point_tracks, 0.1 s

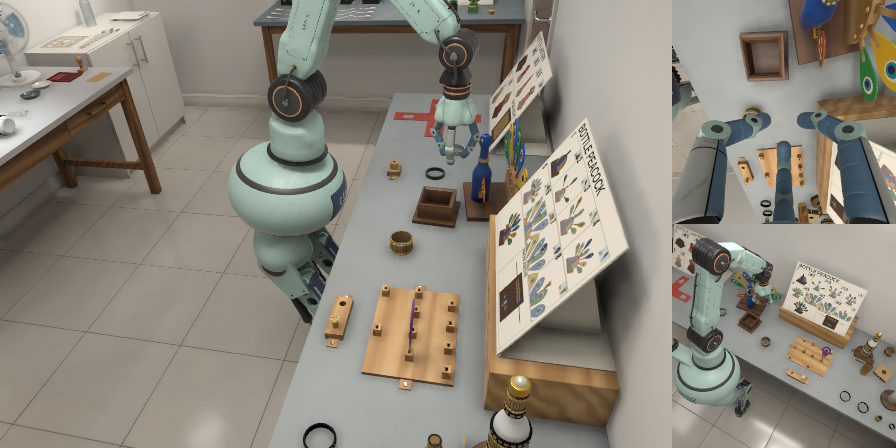R 281 -168 1268, 8 81 59, 64 41 -65, 36, tips 0 -26 146, 22 13 146, -22 13 146. Base. Camera 1650, -8 -80 -59
0: (454.7, 106.4, 1.197)
1: (443.0, 149.4, 1.286)
2: (461.1, 157.0, 1.249)
3: (0.000, -0.026, 0.146)
4: (0.022, 0.013, 0.146)
5: (-0.022, 0.013, 0.146)
base: (0.000, 0.000, 0.000)

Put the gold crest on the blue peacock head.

0: (441.4, 120.4, 1.175)
1: (430.1, 163.2, 1.264)
2: (448.5, 171.4, 1.227)
3: (0.000, -0.027, 0.146)
5: (-0.023, 0.013, 0.146)
